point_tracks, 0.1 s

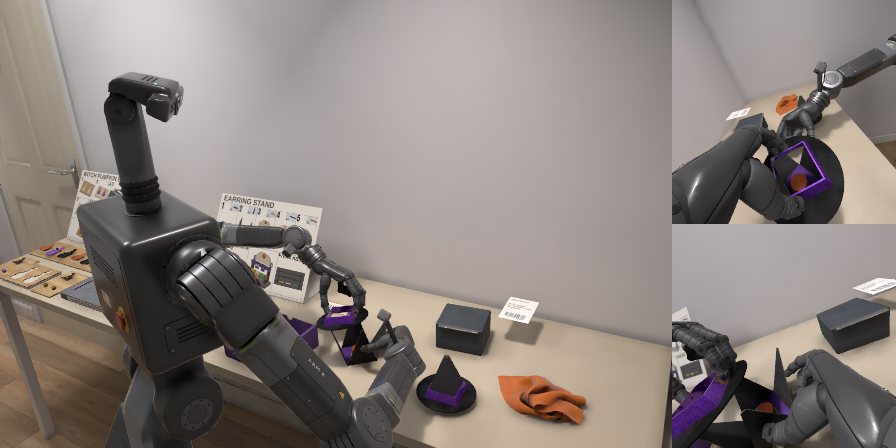R 105 293 1398, -57 24 79, 72 -31 62, 49, tips 15 3 124, 15 90 126, 6 44 75, -10 40 66, -22 39 60. L 16 218 1425, 15 99 -2, -93 15 35, 66, tips 16 -6 124, 24 -87 126, 6 -88 126, -10 -43 56, -22 -42 51. Base. Camera 867, -7 -92 -38
0: (408.7, 335.3, 1.304)
1: (367.3, 345.5, 1.377)
2: (385.8, 333.4, 1.420)
3: (0.015, 0.003, 0.124)
4: (0.015, 0.090, 0.126)
5: (0.006, 0.044, 0.075)
6: (-0.010, 0.040, 0.066)
7: (-0.022, 0.039, 0.060)
10: (334.4, 261.7, 1.428)
11: (325.9, 309.6, 1.440)
12: (357.0, 306.5, 1.410)
13: (0.016, -0.006, 0.124)
14: (0.024, -0.087, 0.126)
15: (0.006, -0.088, 0.126)
16: (-0.010, -0.043, 0.056)
17: (-0.022, -0.042, 0.051)
base: (0.000, 0.000, 0.000)

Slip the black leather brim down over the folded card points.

0: (407.6, 334.4, 1.308)
1: (365.9, 345.3, 1.378)
2: (383.9, 333.0, 1.422)
3: (0.015, 0.004, 0.124)
5: (0.006, 0.044, 0.074)
6: (-0.010, 0.041, 0.066)
7: (-0.021, 0.039, 0.059)
10: (336.7, 262.7, 1.423)
11: (333.4, 310.9, 1.430)
12: (359.7, 306.3, 1.410)
13: (0.016, -0.017, 0.124)
14: (0.023, -0.082, 0.126)
15: (0.005, -0.083, 0.125)
